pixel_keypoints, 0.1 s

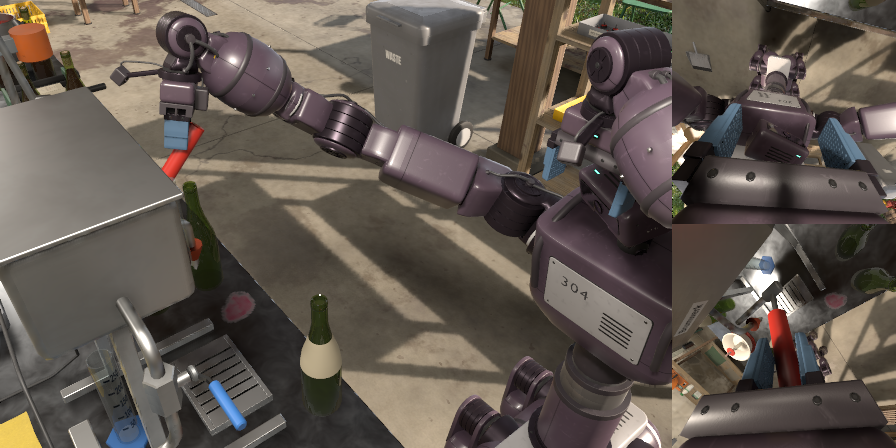R -275 -147 1005, -14 92 36, -15 -38 91, 29. L 336 -52 776, 0 78 62, -59 -50 63, 94. Camera 1913, 0 -78 -62

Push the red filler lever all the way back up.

R340264480338374497339369471 L777322495715416496789475496
